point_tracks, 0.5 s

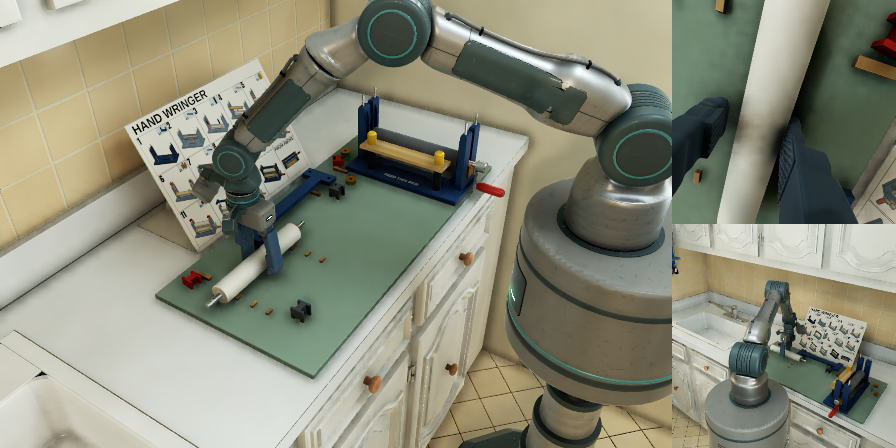R -174 70 1287, 2 80 60, -84 -31 44, 53. Base. Camera 852, -2 -80 -60
0: (244.0, 209.4, 1.216)
1: (264.1, 263.0, 1.271)
2: (236.5, 251.1, 1.304)
base: (0.000, 0.000, 0.000)

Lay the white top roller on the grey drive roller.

0: (244.3, 209.4, 1.215)
1: (260.0, 261.2, 1.276)
2: (240.8, 252.9, 1.298)
